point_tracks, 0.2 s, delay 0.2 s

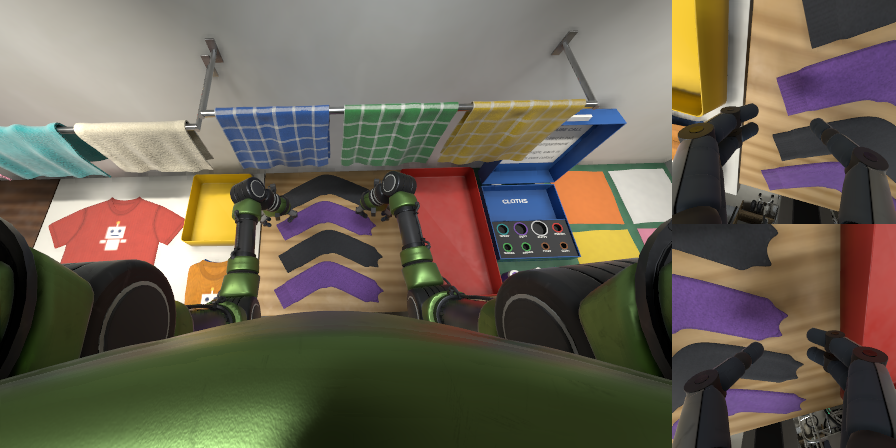R 139 -30 971, 14 36 92, 99 3 -16, 47, tips 0 -31 145, 12 33 146, -12 33 146. L -207 -13 965, -14 36 92, 98 -9 18, 57, tips 0 38 146, 12 -36 147, -12 -36 147. Base. Head 0 69. Camera 1015, 0 -36 -93
0: (372.8, 200.4, 0.860)
1: (363.8, 214.5, 0.977)
2: (382.3, 214.9, 0.966)
3: (0.000, -0.031, 0.145)
4: (0.012, 0.033, 0.146)
5: (-0.012, 0.033, 0.146)
10: (275.8, 205.6, 0.854)
11: (288.8, 218.5, 0.972)
12: (267.3, 220.5, 0.958)
13: (0.000, 0.038, 0.146)
14: (0.012, -0.036, 0.147)
15: (-0.012, -0.036, 0.147)
base: (0.000, 0.000, 0.000)
head: (0.001, 1.199)

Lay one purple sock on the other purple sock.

0: (367.5, 202.1, 0.906)
1: (357.0, 213.3, 1.023)
2: (373.1, 218.4, 1.013)
3: (0.000, -0.030, 0.145)
4: (0.012, 0.030, 0.147)
5: (-0.012, 0.030, 0.147)
10: (279.1, 208.3, 0.899)
11: (291.5, 218.6, 1.016)
12: (277.1, 224.4, 1.005)
13: (0.000, 0.024, 0.143)
14: (0.012, -0.025, 0.145)
15: (-0.012, -0.025, 0.145)
head: (0.002, 1.197)
